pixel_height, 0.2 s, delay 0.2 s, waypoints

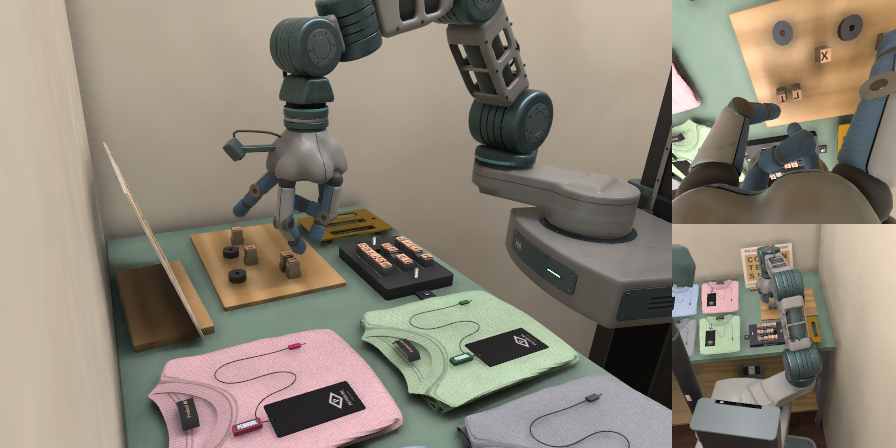R -35 285 652, 1 100 -1, 52 0 86, 20, tips 0 -20 158, 126 0 136, 0 20 158, 23 0 98. Base. Camera 353, 1 37 93, 100 -2 0

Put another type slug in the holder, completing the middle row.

R303237067500514501499t500500500i500500500m500500500r500500500 B500500500
